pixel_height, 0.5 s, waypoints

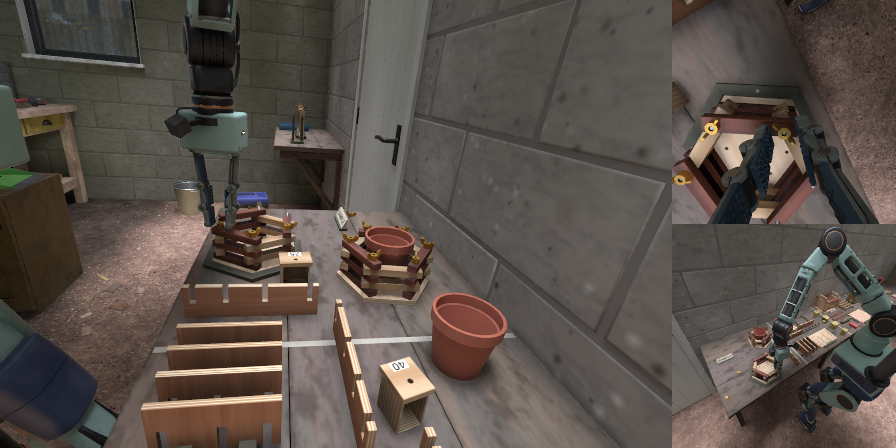R -195 235 568, 0 100 1, -100 0 6, 26. Base. Camera 334, 3 38 92, 100 -8 0

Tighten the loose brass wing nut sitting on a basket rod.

R219214099500494500481 B500500500
